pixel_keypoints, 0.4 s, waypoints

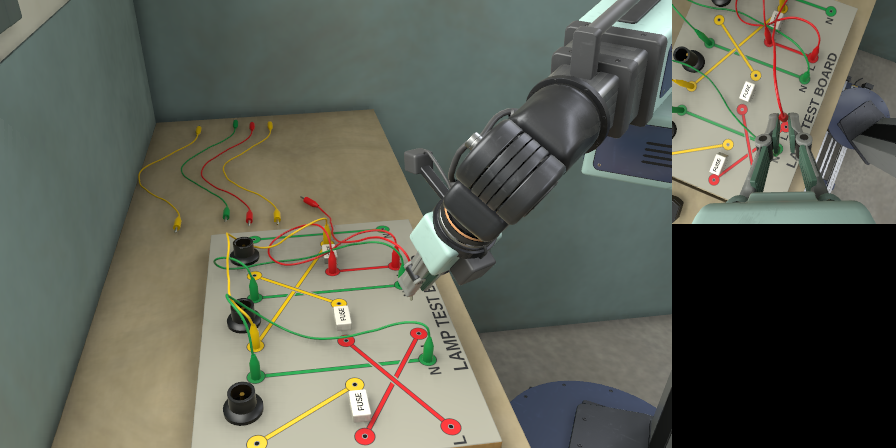R 97 66 730, -25 49 84, 86 -28 42, 10. Base. Camera 528, -2 -85 -53

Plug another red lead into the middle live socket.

R637574505583633510596624504 B500500500
